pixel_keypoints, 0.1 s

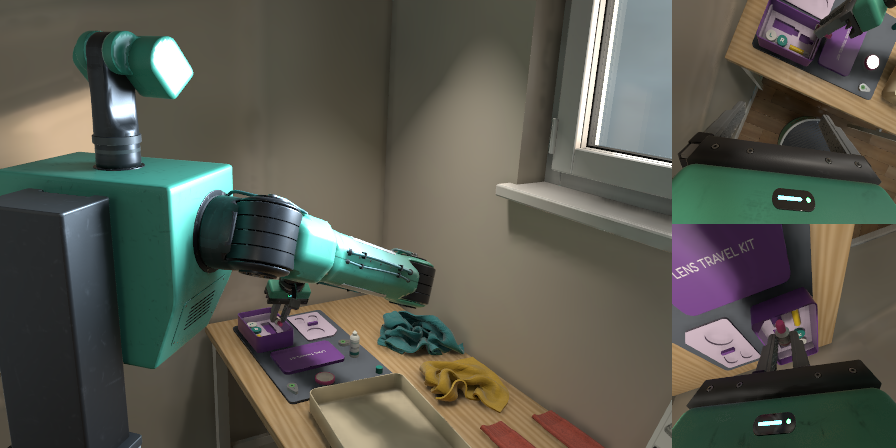R -158 254 1652, -31 77 56, -91 -7 -42, 19. L -371 158 1533, 32 80 51, 65 21 -73, 110. Base. Camera 812, 2 -96 -28

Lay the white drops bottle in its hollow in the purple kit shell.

R447596509444637514434640516 L332536500366602500342581500 B500500500
